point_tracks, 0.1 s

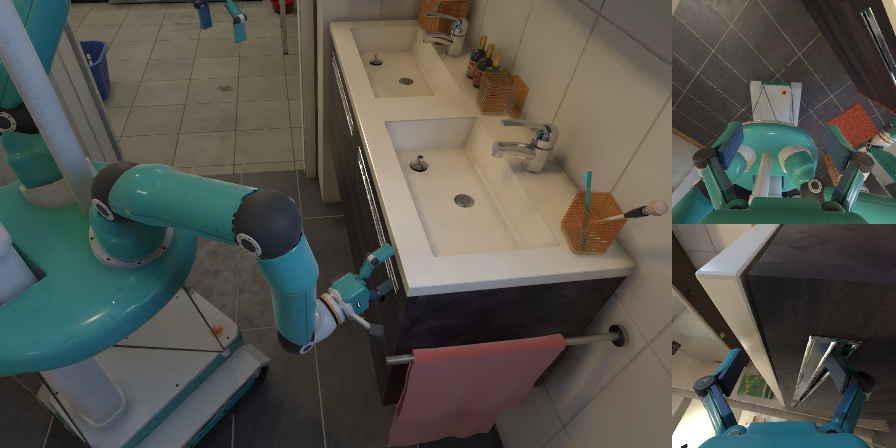R 116 81 882, 81 -52 29, 17 67 72, 96. L -243 -410 962, -2 70 71, 79 45 -42, 96. Camera 1112, 2 -70 -71
0: (345.1, 298.1, 0.847)
1: (391.1, 245.2, 0.840)
2: (395.6, 280.9, 0.924)
10: (212.9, -27.7, 0.877)
11: (241.5, 40.9, 0.938)
12: (204.7, 26.4, 0.987)

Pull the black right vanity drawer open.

0: (344.4, 299.4, 0.850)
1: (388.3, 245.2, 0.839)
2: (396.1, 280.2, 0.922)
10: (212.7, -27.7, 0.877)
11: (241.3, 40.9, 0.938)
12: (204.6, 26.4, 0.987)
